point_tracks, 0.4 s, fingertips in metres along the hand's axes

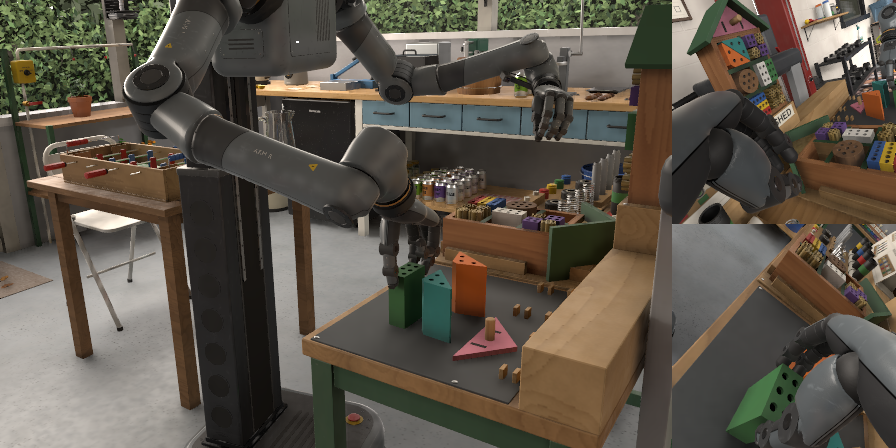R 108 71 971, 4 95 30, 62 -26 74, 55, tips 17 10 124, 27 82 124, 6 81 125, -13 40 66. L 446 -197 1368, -24 95 -19, -18 14 97, 10, tips 17 -34 123, 25 -60 124, 6 -60 125, -14 -60 121. Base. Camera 441, -3 -96 -29
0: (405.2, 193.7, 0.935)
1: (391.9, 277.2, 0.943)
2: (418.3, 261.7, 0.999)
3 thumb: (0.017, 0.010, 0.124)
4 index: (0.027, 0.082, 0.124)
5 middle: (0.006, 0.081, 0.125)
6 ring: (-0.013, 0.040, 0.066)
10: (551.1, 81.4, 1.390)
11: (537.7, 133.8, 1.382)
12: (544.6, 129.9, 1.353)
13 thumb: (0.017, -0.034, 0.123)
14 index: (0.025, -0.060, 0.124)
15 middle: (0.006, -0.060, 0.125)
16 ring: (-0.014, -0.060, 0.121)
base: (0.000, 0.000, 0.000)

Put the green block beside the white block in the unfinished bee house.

0: (405.3, 183.3, 0.930)
1: (394.6, 265.7, 0.944)
2: (416.0, 253.7, 0.988)
3 thumb: (0.017, 0.014, 0.124)
4 index: (0.027, 0.080, 0.125)
5 middle: (0.006, 0.080, 0.124)
6 ring: (-0.013, 0.041, 0.062)
10: (551.1, 81.4, 1.390)
11: (537.7, 133.8, 1.382)
12: (544.5, 129.9, 1.354)
13 thumb: (0.016, -0.034, 0.124)
14 index: (0.024, -0.060, 0.125)
